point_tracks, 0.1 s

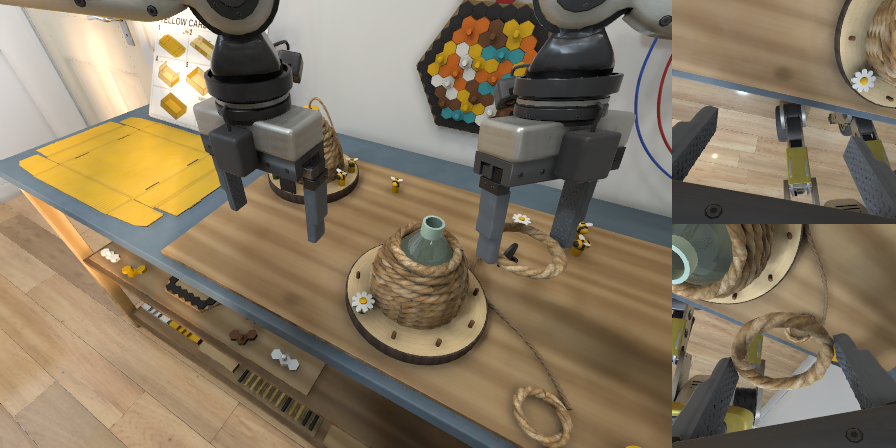R 192 17 314, 7 89 45, 97 -17 18, 77. L -70 -13 354, 1 74 67, 87 32 -37, 101. Base. Head 10 42. Camera 420, 0 -74 -67
0: (555.3, 115.5, 0.259)
1: (482.6, 248.7, 0.305)
2: (565.4, 231.8, 0.322)
10: (254.3, 107.3, 0.273)
11: (318.6, 229.6, 0.332)
12: (233.3, 196.4, 0.376)
base: (0.000, 0.000, 0.000)
head: (0.179, 0.734)

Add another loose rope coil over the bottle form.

0: (487.9, 93.2, 0.283)
1: (432.8, 219.0, 0.330)
2: (505.1, 205.5, 0.347)
10: (213.0, 108.5, 0.272)
11: (284.3, 231.5, 0.330)
12: (202.6, 197.7, 0.374)
